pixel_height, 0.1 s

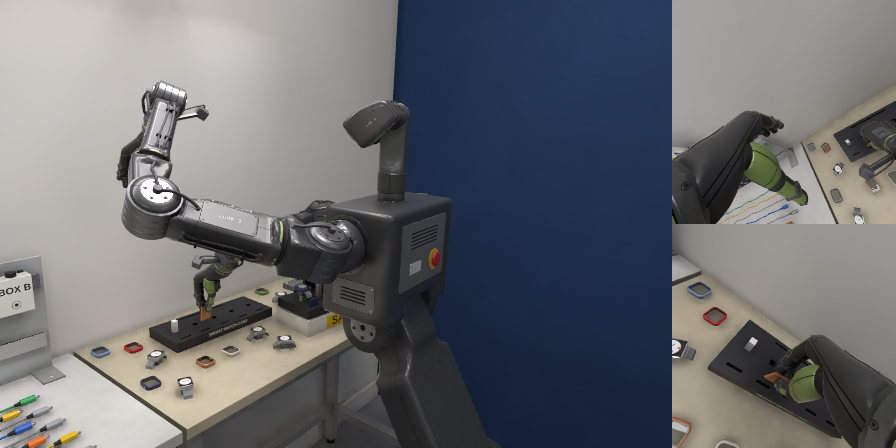R -346 559 1302, -2 100 -1, -77 -1 64, 1, tips 15 39 124, 23 54 125, 7 55 125, -11 42 56, -22 42 51. L -424 195 1145, 0 100 0, 80 0 -60, 96, tips 15 12 123, 21 -106 124, 4 -106 125, -13 -107 122, -28 -104 102. Base. Camera 657, 1 23 97, 100 -3 0

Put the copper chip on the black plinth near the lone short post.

R204311083500500501499t501508497i500494498m500496498r500500500l501500500 L150185462 B500500500
